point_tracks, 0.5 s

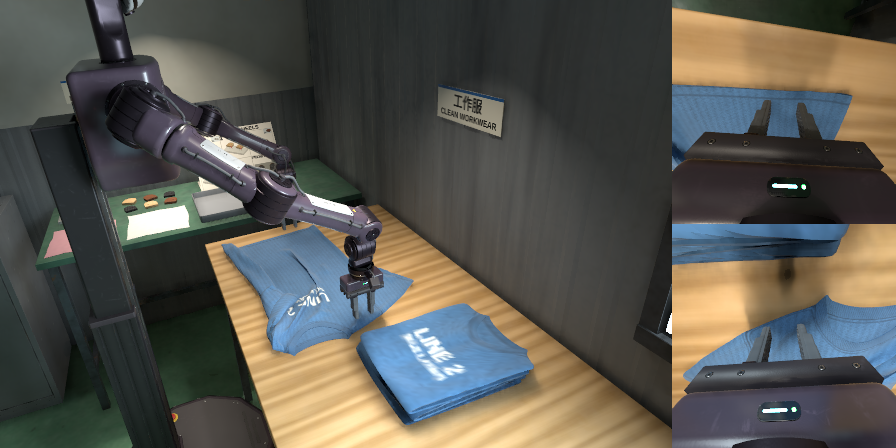R 76 242 1308, 7 89 44, -90 24 -35, 36. L -181 5 1830, 6 90 44, 90 -24 35, 36. Base. Camera 842, -6 -90 -44
0: (360.4, 273.5, 1.255)
1: (371.0, 306.9, 1.318)
2: (353.2, 313.1, 1.299)
10: (285.2, 195.9, 1.777)
11: (295.3, 222.6, 1.839)
12: (281.8, 226.0, 1.820)
base: (0.000, 0.000, 0.000)

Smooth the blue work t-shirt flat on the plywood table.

0: (358.4, 279.2, 1.266)
1: (369.0, 312.2, 1.329)
2: (351.2, 318.3, 1.309)
10: (285.6, 200.4, 1.785)
11: (295.6, 226.9, 1.848)
12: (282.2, 230.3, 1.828)
